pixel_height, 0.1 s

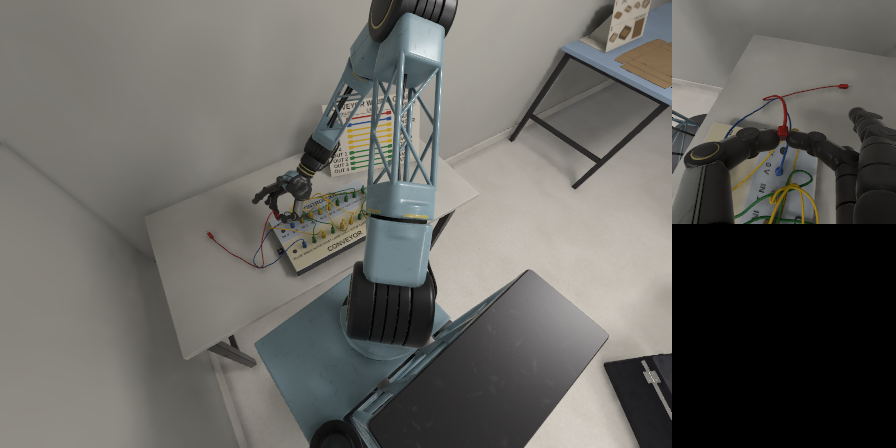R -202 818 547, -55 68 -48, -66 0 75, 7, tips 0 -17 158, 30 93 177, 0 12 161, -30 94 176. Base. Head -37 58. Camera 972, 0 85 53, 100 0 0

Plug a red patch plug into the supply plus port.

R282220109500500500493t500507496i500501499m500487493r500500500 B500500500
